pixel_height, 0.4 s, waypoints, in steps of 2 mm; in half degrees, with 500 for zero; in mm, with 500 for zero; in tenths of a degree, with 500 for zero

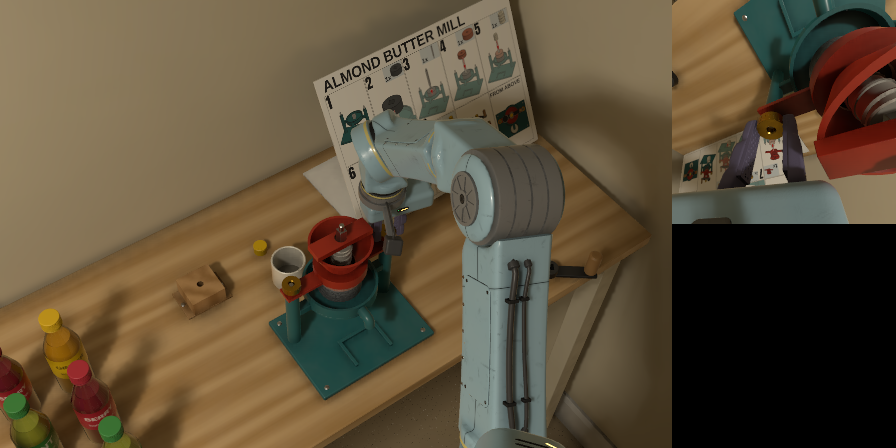R 75 1093 844, 1 100 0, -94 1 -35, 26. Base. Camera 2062, 1 79 62, 100 -1 0

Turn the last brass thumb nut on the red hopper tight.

R378227485500557500474 B500501500
